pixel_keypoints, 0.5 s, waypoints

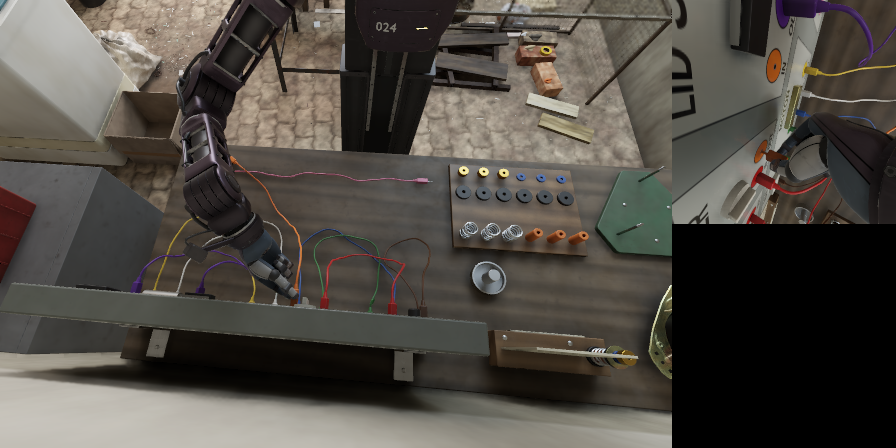R -73 115 519, 77 63 -9, -24 41 88, 0, tips 14 31 104, 14 49 105, 6 38 52, -9 36 47, -18 35 43. Base. Camera 739, -3 -36 -93

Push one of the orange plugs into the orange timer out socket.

R402537497456606501455608493t504524489i505475488r500499500l500500500 B500500500
